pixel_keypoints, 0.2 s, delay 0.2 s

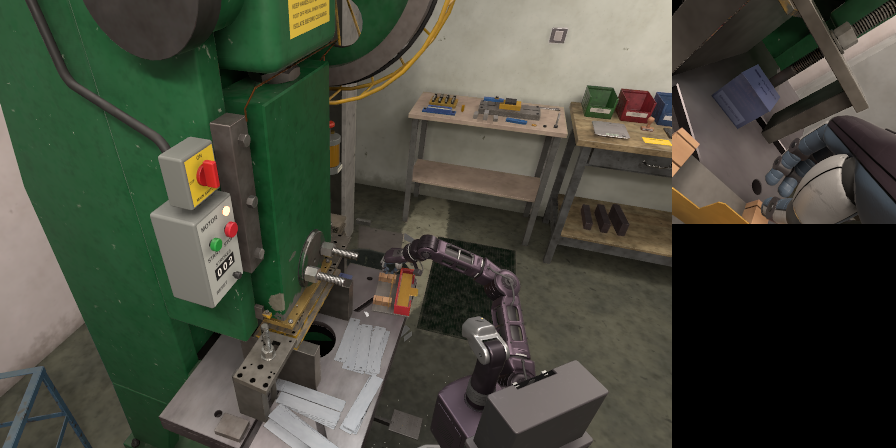R 191 166 1534, -5 64 77, -94 -29 17, 8, tips 12 29 104, 20 50 106, 5 49 105, -8 34 55, -18 33 50. Base. Camera 1866, 0 -82 -57

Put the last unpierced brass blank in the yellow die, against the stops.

R557542499561573497551570499t500500500i500500500r500500499l500500500 B500500500
